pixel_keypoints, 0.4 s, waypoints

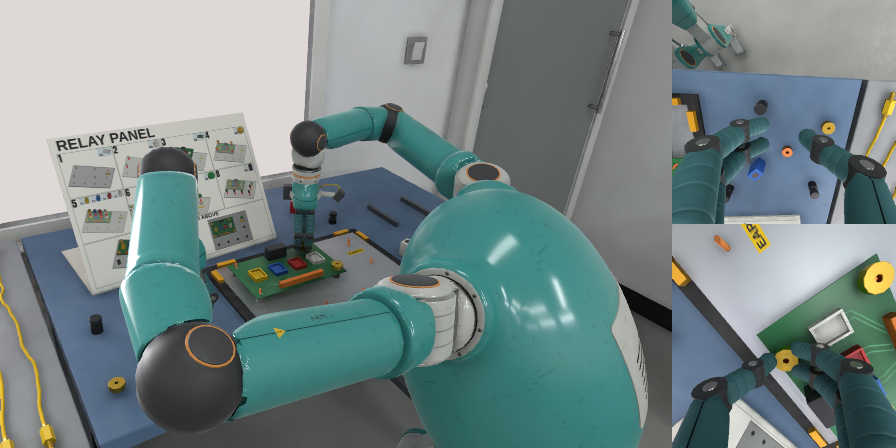R -73 38 1178, -8 89 46, 7 46 -88, 13, tips 0 -15 145, 12 15 146, -12 14 146. L -232 145 785, -9 88 47, -81 21 -54, 29, tips 0 24 145, 12 -23 146, -12 -22 146. Base. Camera 623, 8 -89 -46

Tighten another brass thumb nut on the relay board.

R470450500470523493463527506t500523488i500483493m500484493 L337542500323655498358638501t500500500i500499500m500500500 B500500500
